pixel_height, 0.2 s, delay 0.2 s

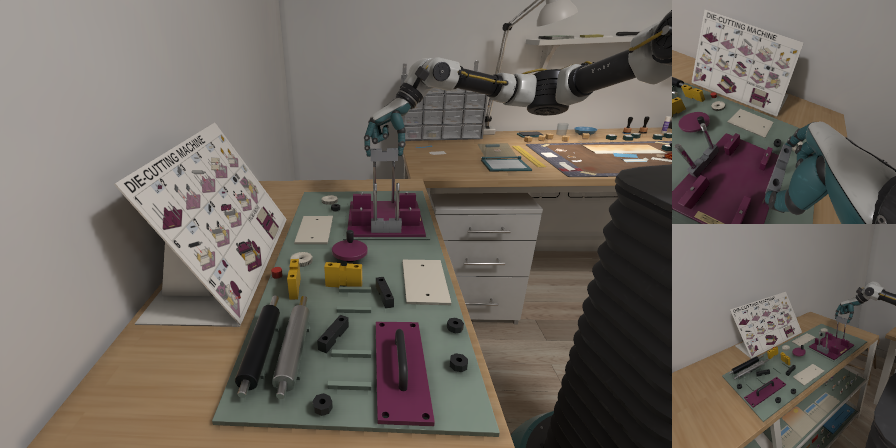R 113 290 1012, -3 93 -37, -100 0 8, 43, tips 14 7 124, 15 86 125, 6 45 62, -10 43 56, -22 42 51. Base. Camera 455, -2 44 90, 100 4 0

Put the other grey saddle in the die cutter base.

R383153159500500500485t501530496i503471496m500500500r500499500l501499500 B500500500
